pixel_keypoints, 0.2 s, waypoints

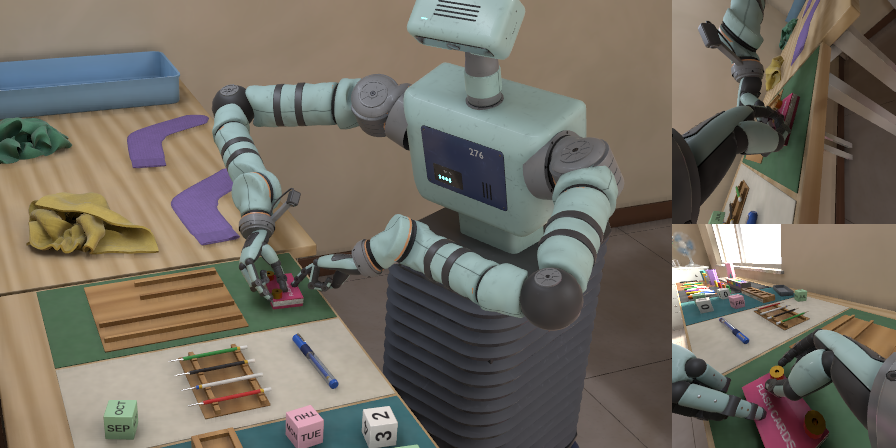R -106 117 1666, 53 84 -8, -62 32 -71, 13, tips 14 21 104, 13 58 105, 6 36 61. L -31 135 1677, -38 87 30, 85 46 -25, 0, tips 28 -65 79, 25 -94 101, 5 -34 53. Base. Camera 868, 4 -90 -44

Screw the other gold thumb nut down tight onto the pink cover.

R398515495444593502432606498t499499500i500500500m500500500 L505534504487629502477621503t500500501i499536504m500500500 B500500500
